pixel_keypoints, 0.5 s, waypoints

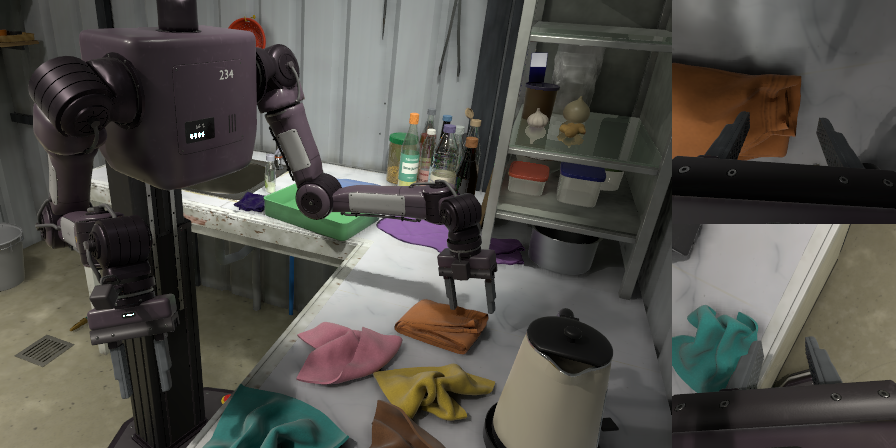R -271 230 743, 15 99 4, -98 16 -11, 45. L 290 172 1109, 18 94 28, 82 1 -57, 72. Camera 676, 5 -91 -42

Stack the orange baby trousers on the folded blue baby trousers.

R296616500 L657568471662652500621624487
